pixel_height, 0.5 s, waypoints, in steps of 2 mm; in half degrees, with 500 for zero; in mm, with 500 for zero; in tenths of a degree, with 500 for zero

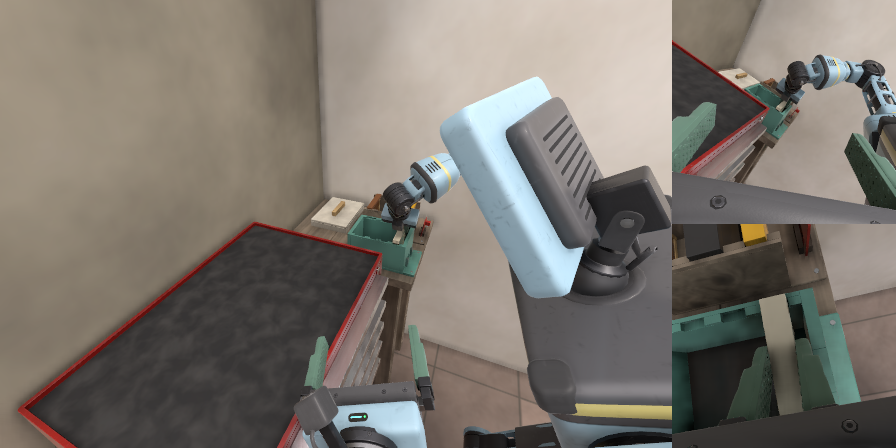R 220 591 899, 22 83 51, 91 0 -41, 21. L 33 340 251, 11 7 99, 96 -28 -8, 110. Base. Camera 1523, -1 53 85, 100 2 0

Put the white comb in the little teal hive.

R401228464500500500479
